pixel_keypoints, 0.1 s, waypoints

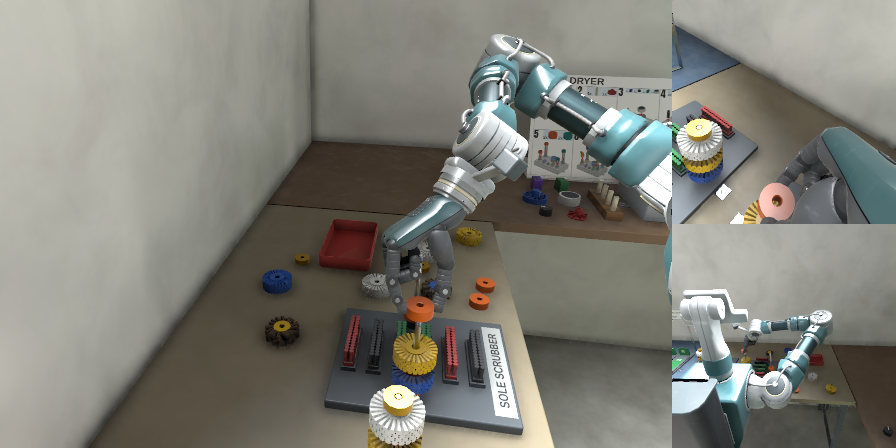R 101 100 602, 3 100 8, -100 4 -8, 19, tips 15 20 125, 15 63 126, 6 45 66, -10 41 59, -22 41 53. Base. Camera 538, 1 -89 -45

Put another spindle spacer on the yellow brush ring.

R576492509586628510568630512t500509499i501492498m500500500r500499501l501500500 B500500500
